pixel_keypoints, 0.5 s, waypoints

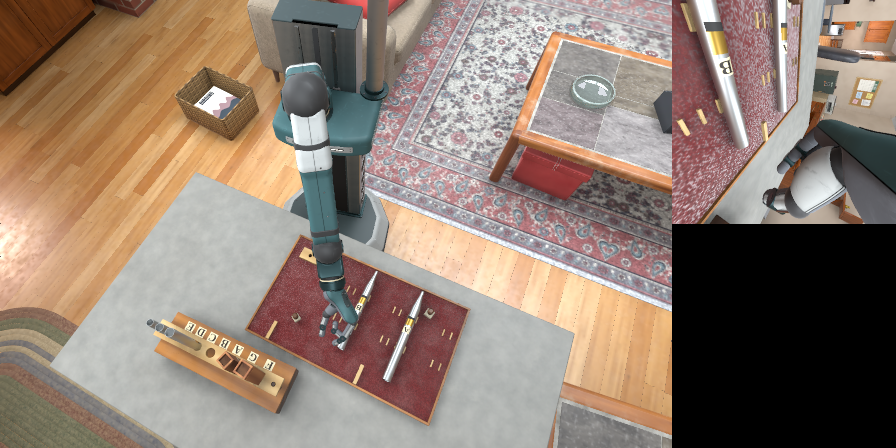R -16 289 1037, -46 84 29, 83 52 -18, 12, tips 15 27 125, 15 66 125, 6 44 74. Base. Camera 1154, -5 -45 -89

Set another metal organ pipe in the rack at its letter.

R527611522500661517513673517t500500500i500500500m500500500 B500500500
